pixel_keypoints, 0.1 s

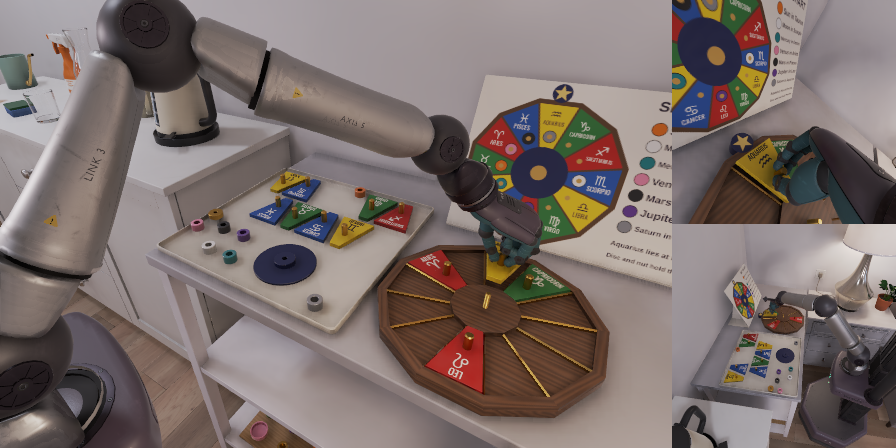R 267 50 632, 10 76 64, 98 5 -21, 5, tips 15 36 124, 24 55 125, 6 56 125, -10 41 59, -22 40 54. Base. Camera 462, -3 -84 -55

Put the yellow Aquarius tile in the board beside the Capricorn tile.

R678460505657547504670549505t501504499i499498499m500498498r500500500l500500500 B500500500
